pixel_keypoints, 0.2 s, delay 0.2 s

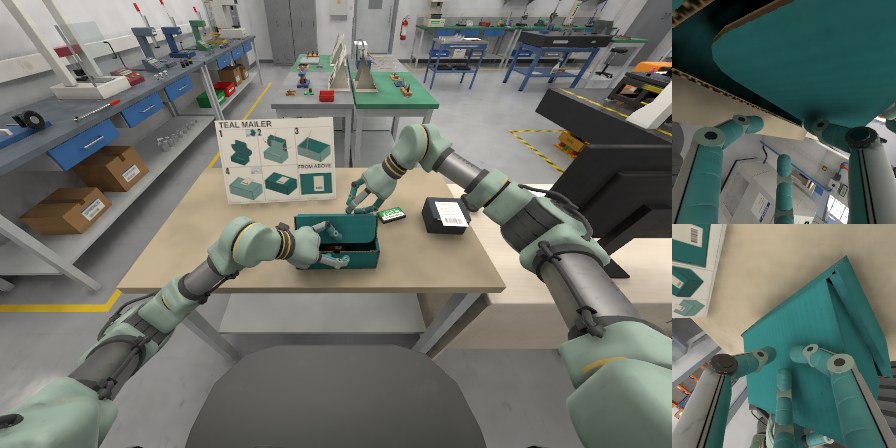R 49 -47 650, -57 56 61, 32 83 -46, 20, tips 0 -19 147, 16 7 146, -16 10 147. L 0 68 586, 69 15 71, 9 -99 12, 53, tips 0 34 147, 30 -18 147, -30 -17 146. Base. Head 0 45. Camera 580, 0 -70 -71

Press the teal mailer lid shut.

R545434501512466504518487498t500500500i503508502m500500500 L462536509500518509498564508t500504500i500500500m500499500 B500500500 E500500
